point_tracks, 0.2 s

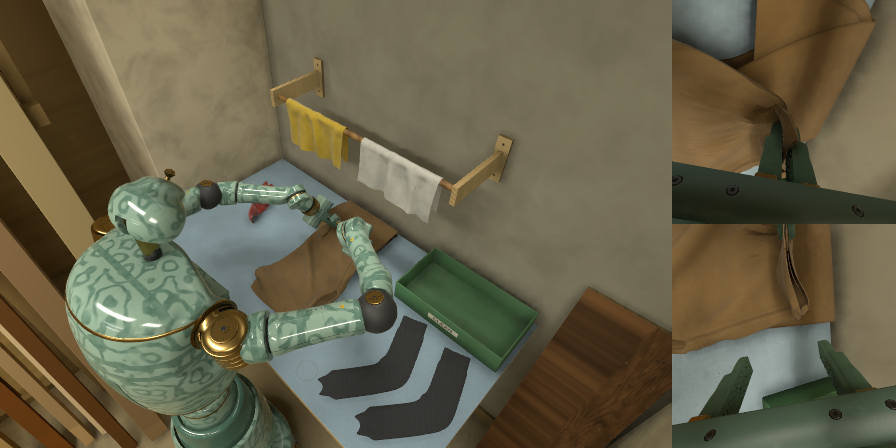R 80 66 1301, 16 20 97, 48 -87 10, 74. L -7 -5 1498, 61 42 67, 57 -82 -1, 6. Base. Camera 1158, -2 -71 -70
0: (355.6, 237.2, 1.185)
1: (352.9, 256.0, 1.296)
2: (366.5, 230.7, 1.305)
10: (312.4, 207.6, 1.417)
11: (335.2, 219.0, 1.498)
12: (331.2, 224.6, 1.498)
base: (0.000, 0.000, 0.000)

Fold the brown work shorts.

0: (356.6, 235.8, 1.190)
1: (354.1, 253.5, 1.303)
2: (368.8, 228.9, 1.309)
10: (312.3, 207.5, 1.417)
11: (335.0, 219.0, 1.498)
12: (331.4, 224.3, 1.498)
